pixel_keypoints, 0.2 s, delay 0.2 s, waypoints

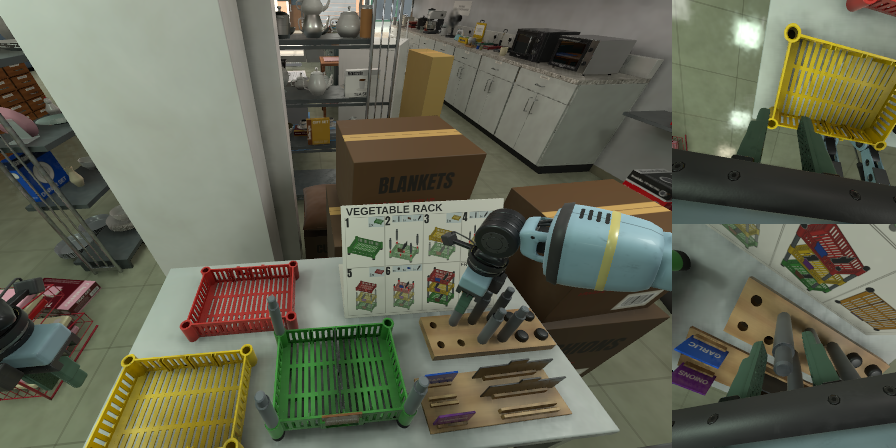R 296 176 617, 0 77 64, 64 -49 59, 40. L -433 246 426, 0 77 63, 100 -6 7, 32. Base. Head -7 40. Camera 657, 0 -77 -64

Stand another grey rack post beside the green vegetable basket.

R643567517623623535626614497 L169674499 B500500500
